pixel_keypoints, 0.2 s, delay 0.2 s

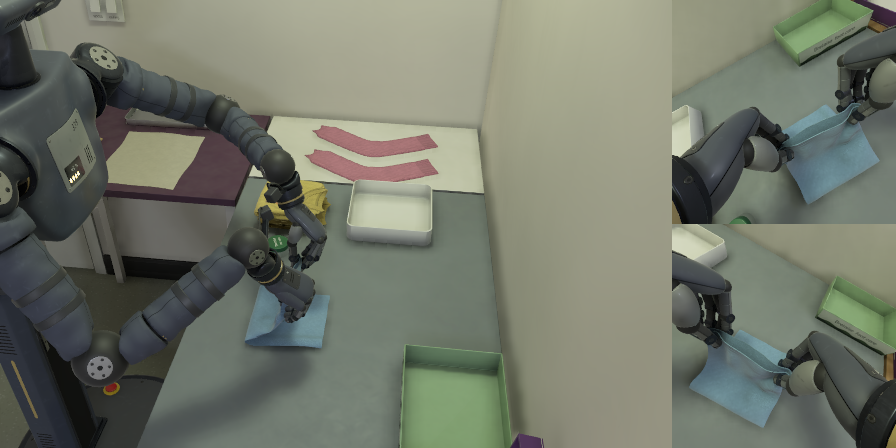R -96 160 1332, -22 56 80, 97 21 13, 0, tips 16 38 125, 21 50 126, 3 48 125, -13 47 122, -28 49 109. L -82 90 1427, -29 88 37, -95 -32 1, 0, tips 16 -39 125, 22 -53 126, 4 -50 127, -12 -47 121, -28 -49 109. Base. Camera 1042, 1 -80 -60

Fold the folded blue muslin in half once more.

R486592511460626507468631509t502520492i499489496m501496498r500500500l500500500 L497506510468570507476576509t501482493i499511496m500508496r500500500l500499500 B500500500
